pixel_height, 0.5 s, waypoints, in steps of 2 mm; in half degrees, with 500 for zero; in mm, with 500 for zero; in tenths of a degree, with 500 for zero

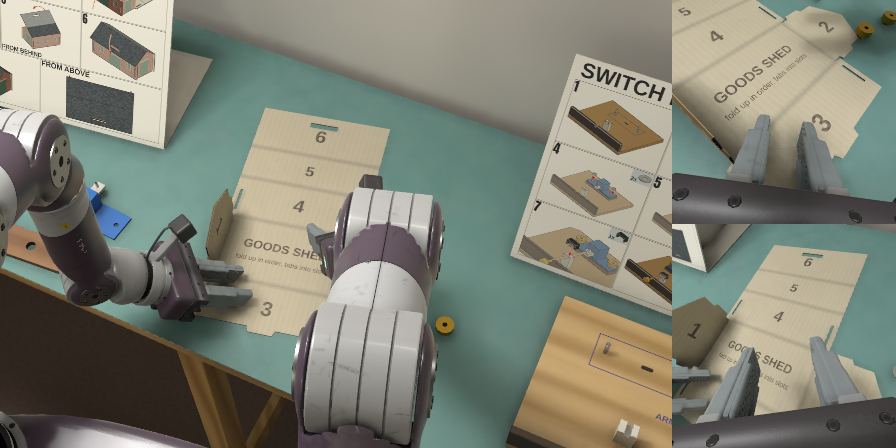R -29 1129 729, -32 63 71, 94 10 34, 50. L -167 1202 689, 72 63 28, 35 1 -94, 29. Base. Camera 2082, -2 84 55, 100 3 0

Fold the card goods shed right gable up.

R349233474499502503500 L236290435499500503501 B500500500
